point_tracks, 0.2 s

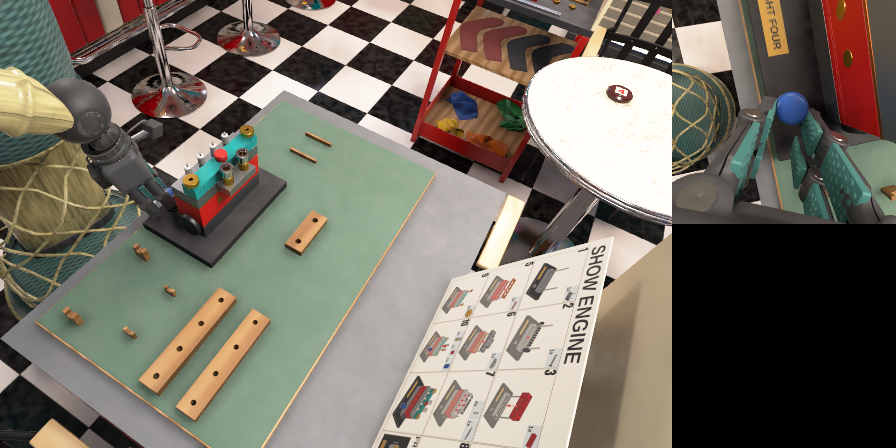R -328 -46 817, 13 47 87, 54 71 -46, 26. Base. Camera 724, 10 -59 -80
0: (119.2, 158.3, 0.712)
1: (150.9, 189.2, 0.828)
2: (159.8, 206.3, 0.807)
base: (0.000, 0.000, 0.000)

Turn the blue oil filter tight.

0: (118.6, 150.2, 0.721)
1: (155.2, 190.0, 0.826)
2: (155.4, 198.2, 0.815)
